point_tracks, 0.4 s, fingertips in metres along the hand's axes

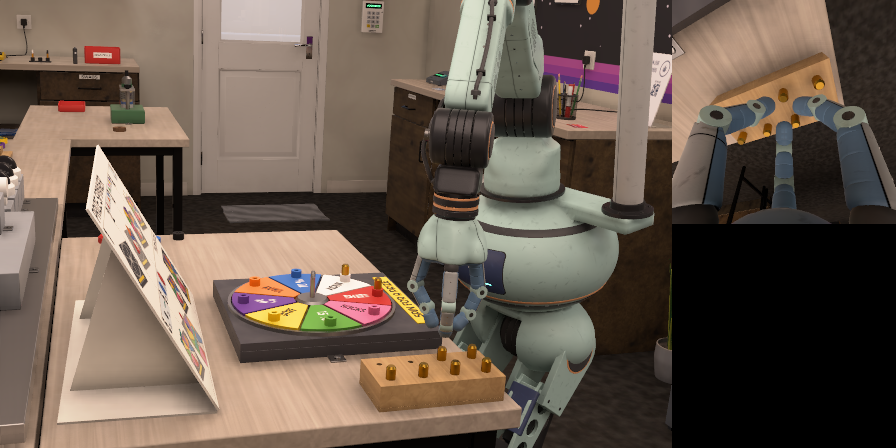R 148 133 1125, -5 97 26, 80 19 -57, 21, tips 0 -19 147, 16 9 147, -16 9 146. Base. Camera 500, 5 -97 -26
0: (452.0, 235.6, 1.094)
1: (431.2, 316.9, 1.136)
2: (457.8, 324.7, 1.113)
3 thumb: (0.000, -0.019, 0.147)
4 index: (0.016, 0.009, 0.147)
5 middle: (-0.016, 0.009, 0.146)
base: (0.000, 0.000, 0.000)

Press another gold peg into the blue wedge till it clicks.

0: (448.9, 255.2, 1.101)
1: (429.0, 335.4, 1.143)
2: (454.1, 343.2, 1.121)
3 thumb: (0.000, -0.016, 0.147)
4 index: (0.014, 0.008, 0.147)
5 middle: (-0.014, 0.009, 0.146)
